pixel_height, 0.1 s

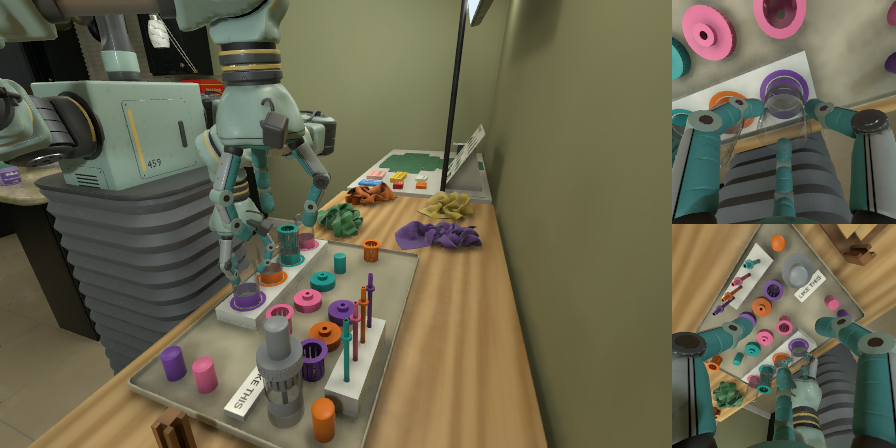R -80 139 359, 2 100 6, -99 1 16, 71, tips 0 -44 146, 38 22 147, -37 21 146. L -190 321 536, 0 100 0, -20 0 -98, 49, tips 0 32 146, 27 -16 147, -29 -17 146. Base. Camera 431, -1 39 92, 100 2 0

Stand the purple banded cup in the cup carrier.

R266191315519464486501t500499500i501500500m499500500 L242264119500500500505t500503500i503498500m497498500 B500500500
